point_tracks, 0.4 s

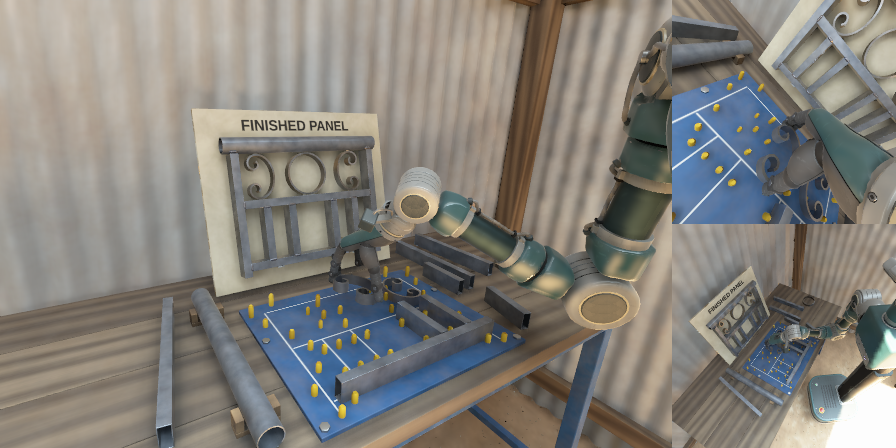R 39 117 700, -3 95 31, -72 -23 65, 93, tips 15 -6 125, 24 102 125, 6 101 126, -11 43 56, -22 42 51. Base. Camera 400, 3 -95 -30
0: (358.4, 224.8, 0.662)
1: (378.8, 294.7, 0.663)
2: (334.1, 274.5, 0.736)
3: (0.015, -0.006, 0.125)
4: (0.024, 0.102, 0.125)
5: (0.006, 0.101, 0.126)
6: (-0.011, 0.043, 0.056)
7: (-0.022, 0.042, 0.051)
base: (0.000, 0.000, 0.000)

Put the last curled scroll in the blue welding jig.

0: (309.4, 229.6, 0.644)
1: (322.2, 302.0, 0.642)
2: (296.7, 279.8, 0.720)
3: (0.016, 0.026, 0.127)
4: (0.023, 0.084, 0.128)
5: (0.006, 0.083, 0.125)
6: (-0.010, 0.042, 0.056)
7: (-0.021, 0.041, 0.051)
